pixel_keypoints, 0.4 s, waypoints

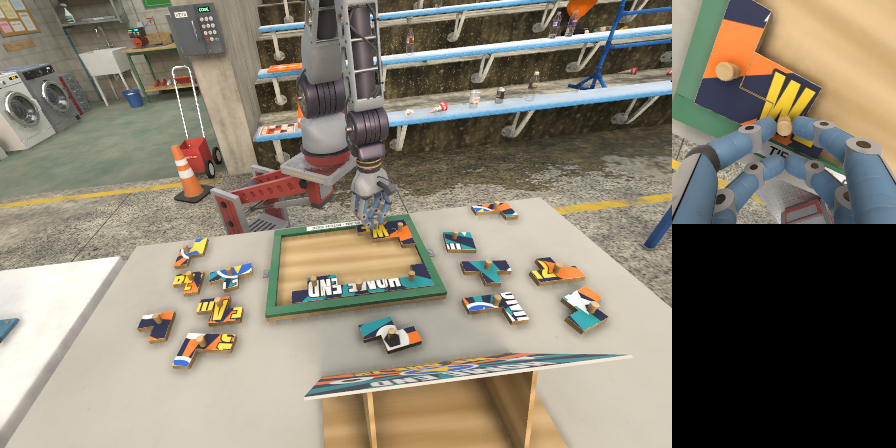R 95 -14 815, 11 80 58, -83 40 -40, 11, tips 19 -13 146, 18 14 146, -18 7 144, -18 -7 144. Base. Camera 1335, -8 -79 -61

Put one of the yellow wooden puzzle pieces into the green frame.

R532426491541482494529491490t500494500i500505500m500507501r500493501 B500500500
